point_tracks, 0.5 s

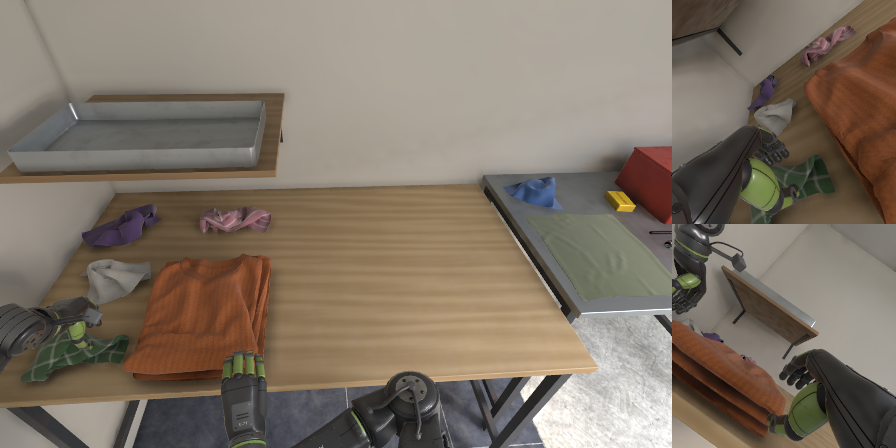R -194 301 710, -21 -6 98, -13 -99 -9, 50, tips 15 14 125, 21 79 126, 4 79 126, -13 79 122, -28 81 109. L -530 237 777, -4 73 68, 25 67 -70, 40, tips 15 -21 124, 21 -75 125, 4 -76 125, -13 -76 121, -28 -78 109. Base. Camera 777, 1 -76 -65
0: (232.4, 409.3, 0.593)
1: (239.4, 391.6, 0.713)
2: (234.2, 358.2, 0.707)
3: (0.015, 0.014, 0.125)
4: (0.021, 0.079, 0.126)
5: (0.004, 0.079, 0.126)
6: (-0.013, 0.079, 0.122)
7: (-0.028, 0.081, 0.109)
10: (63.6, 300.3, 0.695)
11: (87.0, 345.0, 0.756)
12: (93.3, 320.8, 0.797)
13: (0.015, -0.021, 0.124)
14: (0.021, -0.075, 0.125)
15: (0.004, -0.076, 0.125)
16: (-0.013, -0.076, 0.121)
17: (-0.028, -0.078, 0.109)
base: (0.000, 0.000, 0.000)

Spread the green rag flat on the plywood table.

0: (232.4, 409.3, 0.593)
1: (239.4, 391.7, 0.713)
2: (234.2, 358.0, 0.707)
4: (0.021, 0.078, 0.126)
7: (-0.027, 0.081, 0.109)
10: (88.8, 320.4, 0.728)
11: (107.6, 362.4, 0.787)
12: (116.2, 339.4, 0.828)
14: (0.021, -0.072, 0.125)
15: (0.004, -0.073, 0.125)
16: (-0.013, -0.073, 0.121)
17: (-0.028, -0.076, 0.109)
